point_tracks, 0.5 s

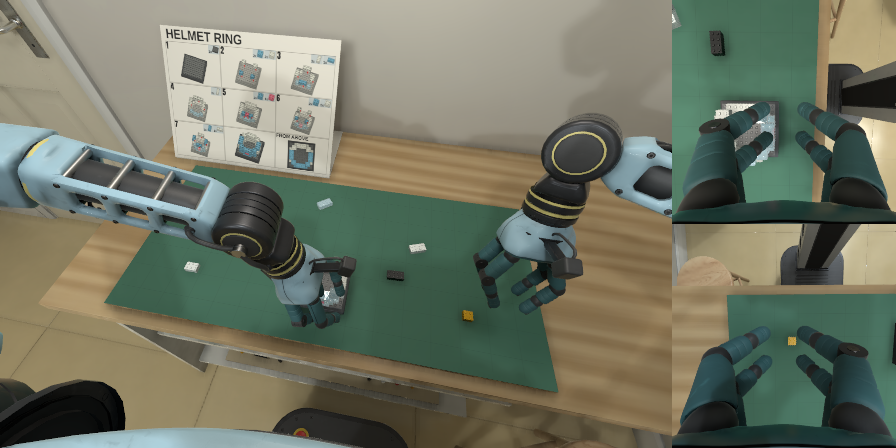R 252 102 452, -7 84 53, -98 -15 11, 27, tips 19 -22 131, 19 21 131, -19 22 131, -19 -22 131. L -16 129 503, 37 60 71, -18 79 -58, 27, tips 19 22 131, 19 -22 131, -19 -20 129, -19 21 131. Base. Head 10 53. Camera 1355, 0 -59 -80
0: (540.9, 223.8, 0.389)
1: (522.6, 295.1, 0.450)
2: (489.5, 289.5, 0.455)
3: (0.019, -0.022, 0.131)
4: (0.019, 0.021, 0.131)
5: (-0.019, 0.022, 0.131)
6: (-0.019, -0.022, 0.131)
10: (290.8, 265.0, 0.418)
11: (322.4, 315.9, 0.489)
12: (328.2, 288.6, 0.516)
13: (0.019, 0.022, 0.131)
14: (0.019, -0.022, 0.131)
15: (-0.019, -0.020, 0.129)
16: (-0.019, 0.021, 0.131)
base: (0.000, 0.000, 0.000)
head: (0.175, 0.932)

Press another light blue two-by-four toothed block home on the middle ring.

0: (541.2, 223.7, 0.389)
1: (522.8, 294.9, 0.450)
2: (489.7, 289.3, 0.455)
4: (0.019, 0.022, 0.131)
5: (-0.019, 0.023, 0.131)
10: (293.1, 269.4, 0.430)
11: (323.4, 319.1, 0.500)
12: (329.1, 292.2, 0.529)
14: (0.019, -0.023, 0.131)
15: (-0.019, -0.023, 0.132)
16: (-0.019, 0.022, 0.131)
head: (0.177, 0.932)
